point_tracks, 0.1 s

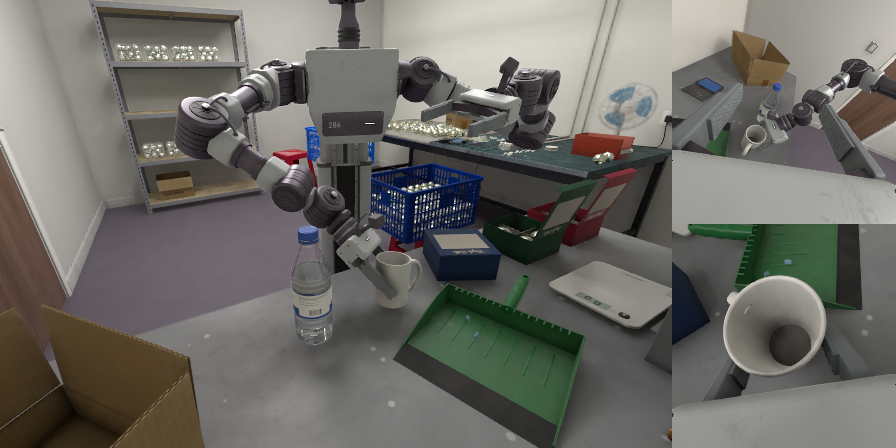R 128 128 669, 68 73 -9, -41 28 -87, 70. L 217 -196 611, -83 39 -39, -55 -47 70, 104. Camera 451, -2 -91 -40
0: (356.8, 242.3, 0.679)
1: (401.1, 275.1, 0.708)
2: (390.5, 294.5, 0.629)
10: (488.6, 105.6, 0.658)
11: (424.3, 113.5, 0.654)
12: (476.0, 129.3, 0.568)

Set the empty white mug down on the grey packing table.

0: (356.4, 248.0, 0.684)
1: (400.5, 279.4, 0.711)
2: (389.9, 299.7, 0.644)
10: (488.5, 105.5, 0.658)
11: (424.3, 113.5, 0.654)
12: (475.9, 129.2, 0.568)
